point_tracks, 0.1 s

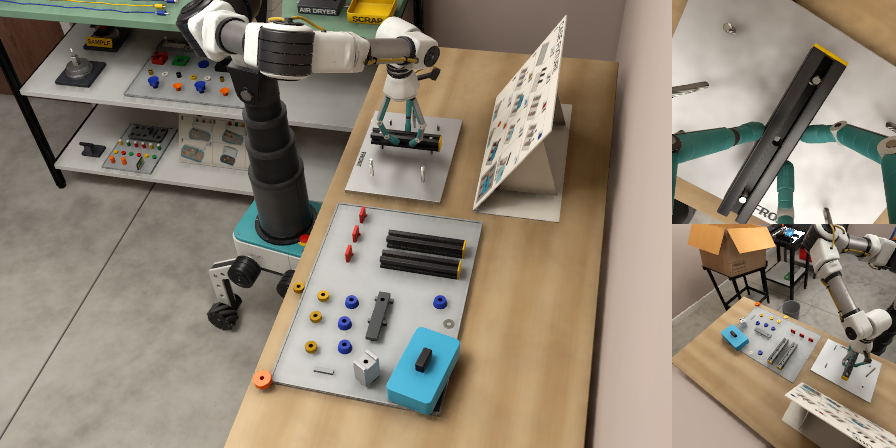R 168 -208 1991, 12 66 74, -27 74 -62, 32, tips 0 -25 200, 17 12 200, -18 12 199. Base. Camera 1375, -9 -68 -72
0: (401.5, 98.5, 1.901)
1: (406.7, 129.5, 2.007)
2: (402.1, 144.2, 1.974)
3: (0.000, -0.025, 0.200)
4: (0.017, 0.012, 0.200)
5: (-0.018, 0.012, 0.199)
base: (0.000, 0.000, 0.000)

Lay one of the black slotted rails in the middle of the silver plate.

0: (401.5, 100.6, 1.906)
1: (406.1, 133.5, 2.007)
2: (402.8, 144.0, 1.983)
3: (0.000, -0.007, 0.196)
4: (0.011, -0.001, 0.196)
5: (-0.012, 0.001, 0.196)
